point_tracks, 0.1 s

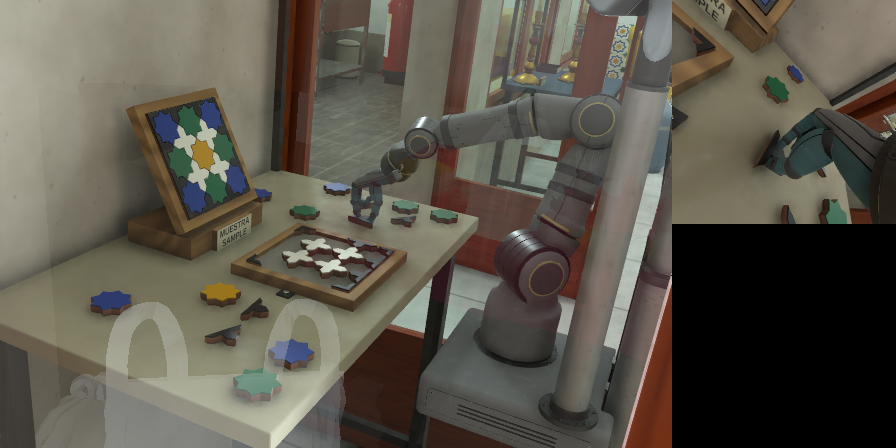R 57 -15 1447, -8 92 37, -80 -29 53, 8, tips 13 24 104, 13 51 105, 6 37 62. Base. Camera 533, 8 -93 -37
0: (369.2, 159.2, 1.403)
1: (368.8, 217.5, 1.440)
2: (357.7, 213.7, 1.455)
3: (0.013, 0.024, 0.104)
4: (0.013, 0.051, 0.105)
5: (0.006, 0.037, 0.062)
base: (0.000, 0.000, 0.000)

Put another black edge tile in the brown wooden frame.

0: (369.9, 154.9, 1.399)
1: (367.8, 213.0, 1.438)
2: (359.8, 210.3, 1.449)
3: (0.014, 0.036, 0.101)
4: (0.015, 0.041, 0.102)
5: (0.006, 0.037, 0.059)
